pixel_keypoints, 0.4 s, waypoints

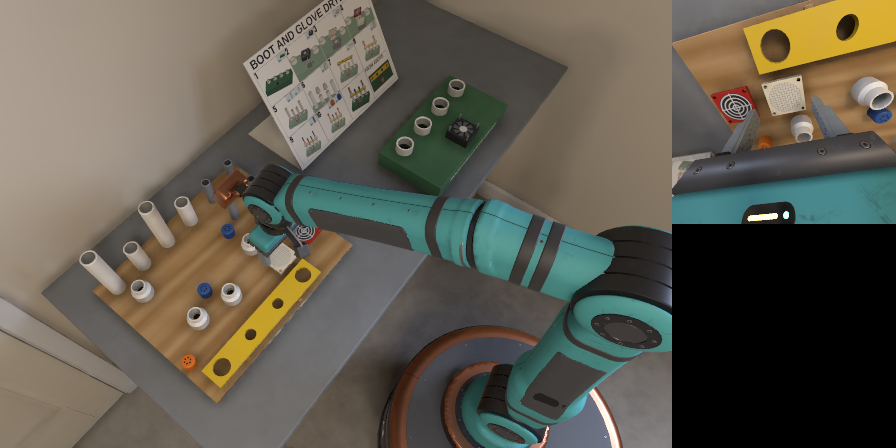R -124 49 1031, -6 45 89, -61 69 -39, 73. Base. Camera 989, 0 -50 -87

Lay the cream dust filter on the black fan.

R441510535456523531429567532 B500500500
